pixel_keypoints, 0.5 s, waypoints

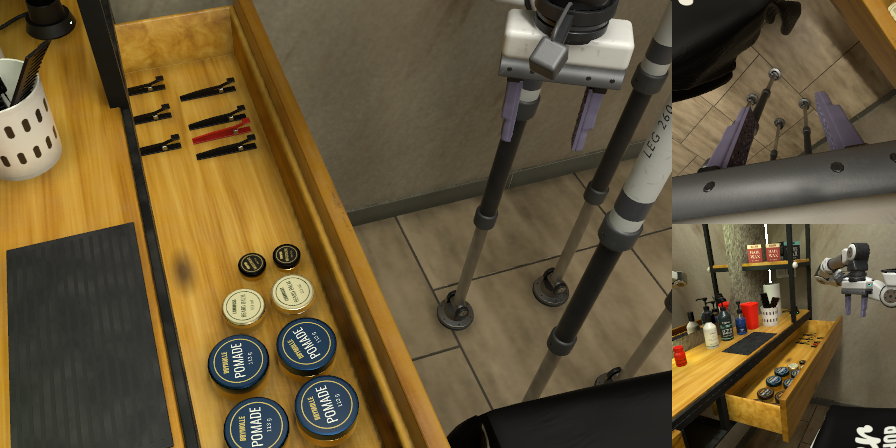R 214 -95 699, 2 70 71, -97 -16 18, 60. Camera 827, 2 -64 -77

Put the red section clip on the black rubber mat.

R540188592558353576494318584
